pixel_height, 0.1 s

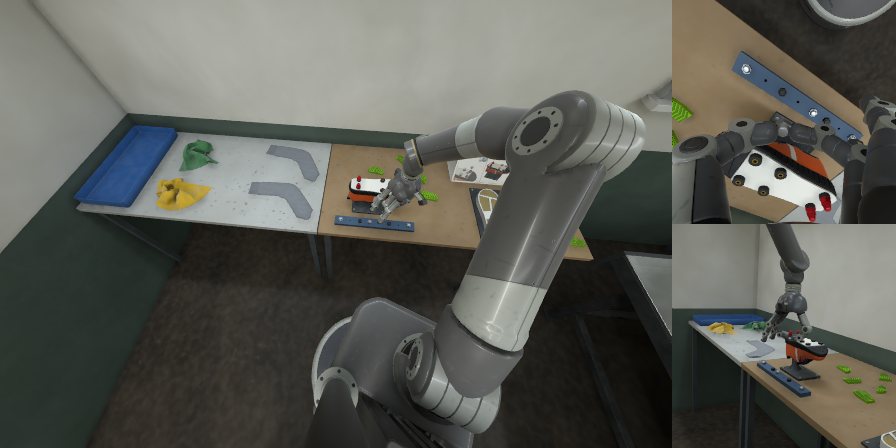R 246 755 519, 0 100 1, -91 0 -42, 11, tips 0 -19 157, 30 94 177, 0 16 159, -30 95 177. Camera 934, 0 87 50, 100 0 0

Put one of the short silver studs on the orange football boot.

R391192200499546500489t500507497i500500500m500487493r500500500
